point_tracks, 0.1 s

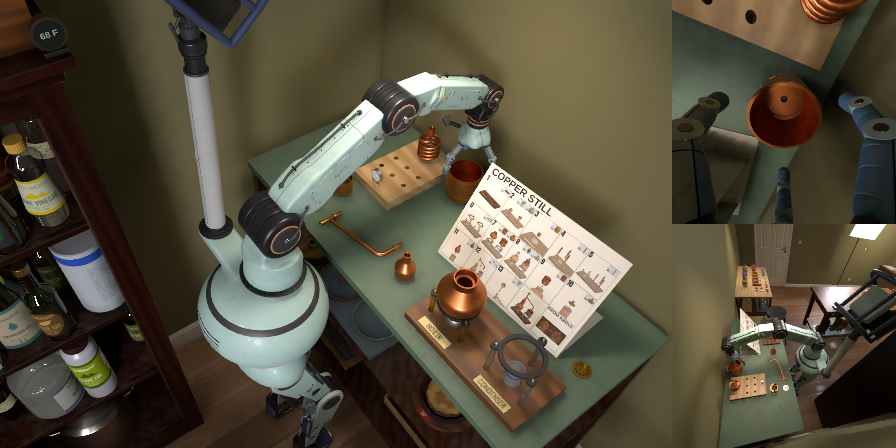R 389 -180 1706, -1 66 76, 91 -31 28, 133, tips 0 -75 147, 64 37 147, -65 37 147. Base. Camera 2157, 0 -66 -75
0: (474.5, 130.3, 1.615)
1: (444.7, 169.4, 1.684)
2: (488.3, 154.6, 1.727)
3: (0.000, -0.075, 0.147)
4: (0.064, 0.037, 0.147)
5: (-0.065, 0.037, 0.147)
base: (0.000, 0.000, 0.000)

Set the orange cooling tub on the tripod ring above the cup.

0: (474.2, 131.7, 1.617)
1: (444.5, 170.7, 1.686)
2: (488.2, 155.7, 1.729)
3: (0.000, -0.074, 0.147)
4: (0.064, 0.038, 0.146)
5: (-0.064, 0.038, 0.146)
